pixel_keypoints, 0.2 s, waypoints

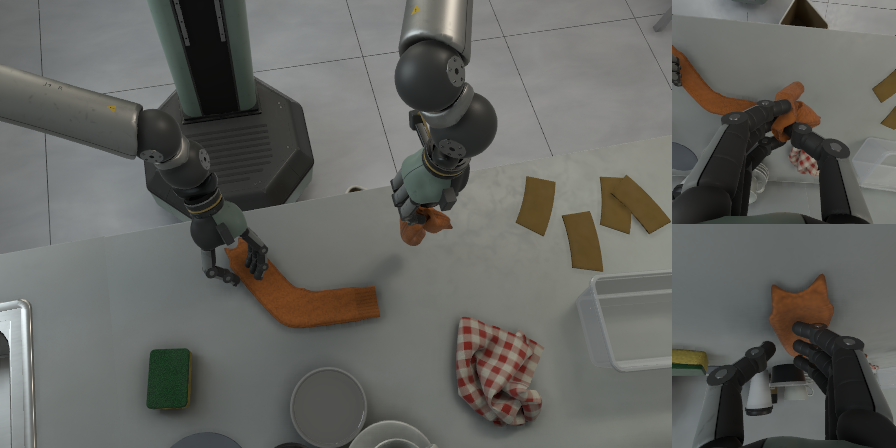R -166 85 982, 29 76 58, 82 -51 26, 19, tips 0 -19 145, 23 18 146, 0 18 147, -23 18 147. L 129 -30 856, -8 36 93, 97 -18 15, 0, tips 0 6 143, 23 -2 144, 0 -12 147, -23 -2 144. Base. Camera 1786, 7 -36 -93

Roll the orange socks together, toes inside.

R371484503388570502409551504t500498500i500501501m500500500r500500500 L601417500t500492497i500500500m500510496r500501499 B500500500
